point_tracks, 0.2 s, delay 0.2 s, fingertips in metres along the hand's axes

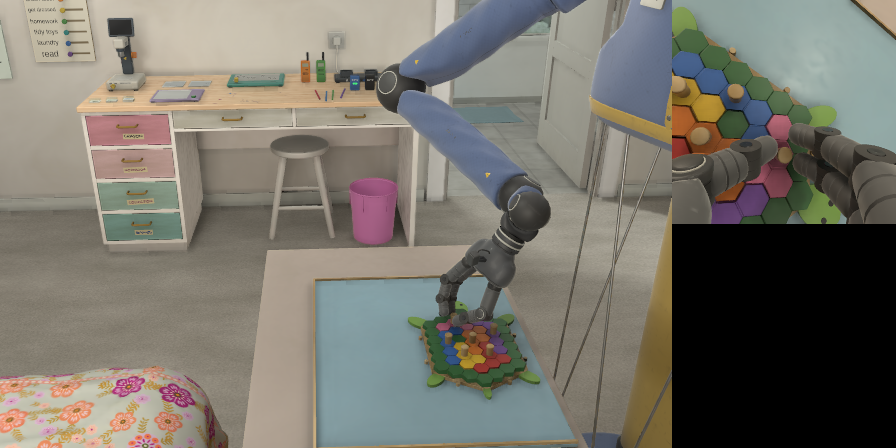R 245 184 1415, -49 79 37, -48 -60 64, 12, tips 0 -18 175, 15 13 177, -15 20 179. Camera 833, -1 -90 -43
0: (486.6, 267.4, 1.370)
1: (458.2, 317.1, 1.405)
2: (449.1, 306.7, 1.425)
3 thumb: (0.000, -0.018, 0.175)
4 index: (0.015, 0.013, 0.177)
5 middle: (-0.015, 0.020, 0.179)

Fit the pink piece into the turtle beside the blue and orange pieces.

0: (486.2, 266.9, 1.369)
1: (460.4, 319.5, 1.398)
2: (446.3, 303.4, 1.430)
3 thumb: (0.000, -0.030, 0.177)
4 index: (0.015, 0.021, 0.178)
5 middle: (-0.015, 0.022, 0.178)
